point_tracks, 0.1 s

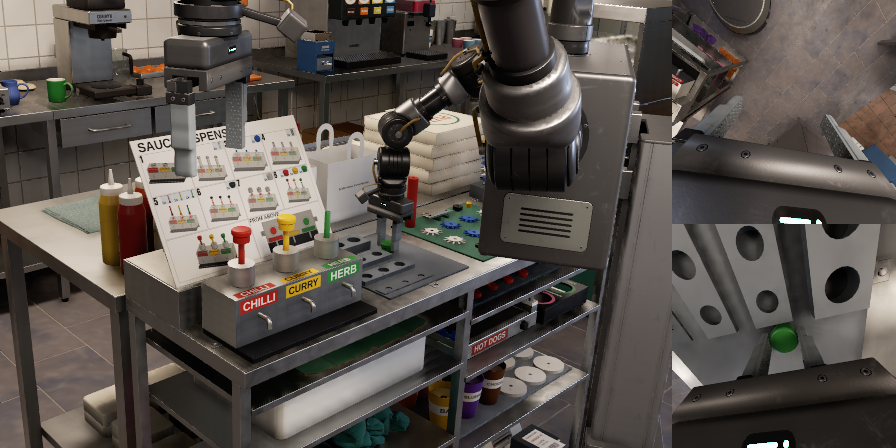R 128 47 1981, -4 94 34, -69 -27 67, 36. L -131 -78 850, -3 94 34, -30 32 -90, 110. Base. Camera 746, 3 -94 -34
0: (390.1, 195.9, 1.940)
1: (395.4, 245.5, 1.962)
2: (378.9, 238.9, 2.000)
10: (208.9, 33.3, 0.809)
11: (182.4, 164.6, 0.792)
12: (236.3, 135.4, 0.909)
base: (0.000, 0.000, 0.000)

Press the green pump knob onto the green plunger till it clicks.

0: (389.0, 184.3, 1.921)
1: (393.4, 234.1, 1.945)
2: (378.5, 228.4, 1.979)
10: (209.1, 33.3, 0.808)
11: (182.5, 164.6, 0.791)
12: (236.4, 135.4, 0.908)
